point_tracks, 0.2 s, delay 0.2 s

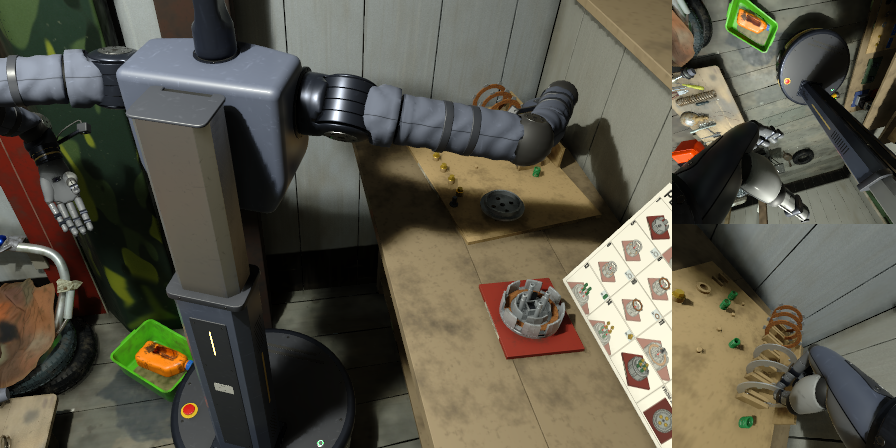R 507 -230 1519, 20 64 74, -15 -73 67, 0, tips 15 39 125, 17 53 126, 6 43 74, -10 40 66, -21 39 59. L -576 -33 1333, 59 61 -52, 9 -70 -71, 96, tips 15 12 123, 21 -106 124, 4 -106 125, -13 -107 122, -28 -104 102. Base. Camera 1798, -1 -73 -69
0: (533.8, 96.9, 1.430)
1: (533.0, 136.4, 1.513)
2: (530.2, 131.5, 1.526)
3: (0.015, 0.039, 0.125)
4: (0.017, 0.053, 0.126)
5: (0.006, 0.043, 0.074)
6: (-0.010, 0.040, 0.066)
7: (-0.021, 0.039, 0.059)
10: (62.2, 178.2, 1.395)
11: (75.1, 189.6, 1.291)
12: (86.0, 226.3, 1.374)
13: (0.015, 0.012, 0.123)
14: (0.021, -0.106, 0.124)
15: (0.004, -0.106, 0.125)
16: (-0.013, -0.107, 0.122)
17: (-0.028, -0.104, 0.102)
base: (0.000, 0.000, 0.000)

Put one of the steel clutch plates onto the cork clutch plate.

0: (534.8, 89.4, 1.415)
1: (534.0, 129.6, 1.498)
2: (531.1, 124.8, 1.511)
3: (0.016, 0.052, 0.120)
4: (0.019, 0.038, 0.121)
5: (0.006, 0.044, 0.069)
6: (-0.010, 0.040, 0.061)
7: (-0.020, 0.040, 0.055)
10: (62.3, 178.1, 1.396)
11: (75.1, 189.5, 1.291)
12: (86.0, 226.3, 1.374)
base: (0.000, 0.000, -0.001)
